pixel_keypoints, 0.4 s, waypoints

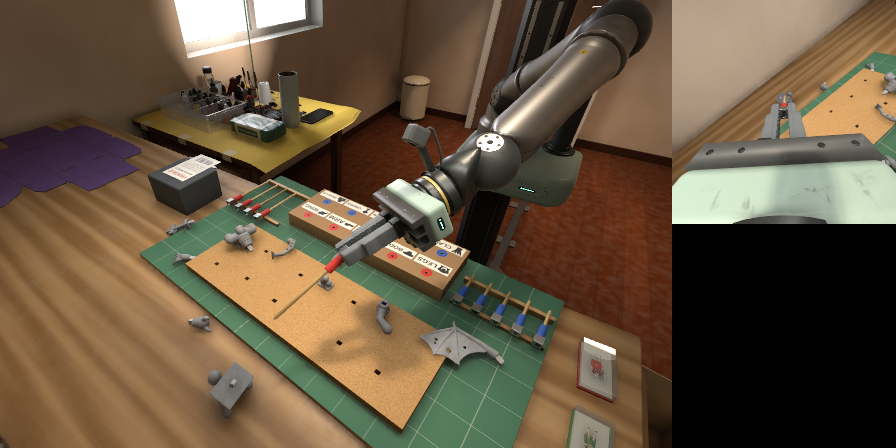R 17 35 456, -84 53 -8, -32 -38 87, 11. Base. Camera 491, 0 -79 -61

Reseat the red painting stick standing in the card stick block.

R625438470544509566545500547 B500500500
